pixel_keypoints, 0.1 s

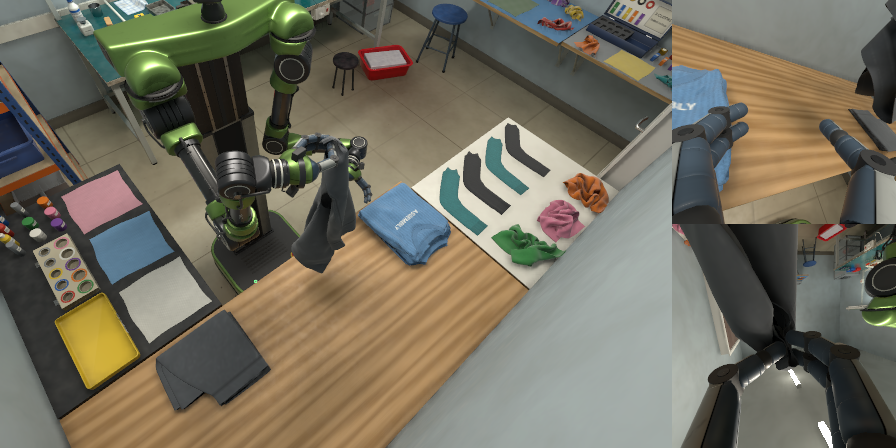R -19 -181 846, 54 -55 64, -82 -51 26, 0, tips 0 -6 142, 12 11 146, -12 10 146. L 85 -96 1459, 23 96 -18, -85 10 -52, 79, tips 0 49 145, 12 -47 146, -12 -47 146. Base. Camera 2160, 7 -54 -84

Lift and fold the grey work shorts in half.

R459416499494384499487378499t500516492i500484492m500484492 L513421499509464496531461501t500499500i500500500 B500500500
